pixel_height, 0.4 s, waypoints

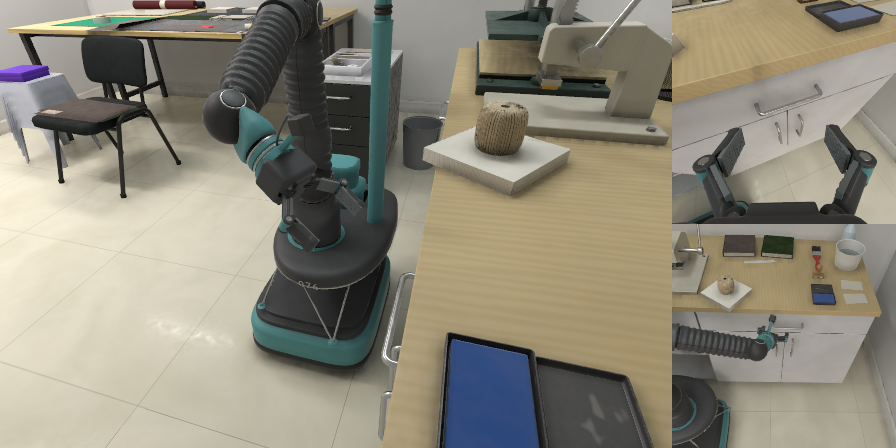R -3 311 440, 68 53 -51, -60 0 -80, 96. Camera 443, -1 57 82, 100 2 0

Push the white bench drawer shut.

done
